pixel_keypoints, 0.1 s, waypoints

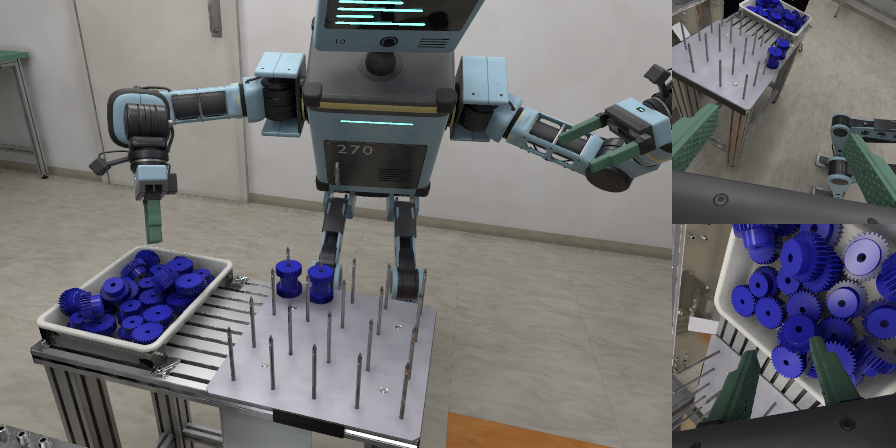R -329 23 872, 9 99 -5, -43 8 90, 45. L 427 -129 842, -88 42 22, -3 -52 86, 110. Base. Camera 555, 3 -90 -44

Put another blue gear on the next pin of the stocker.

R315432503321529504318531503 L812341500 B500500500
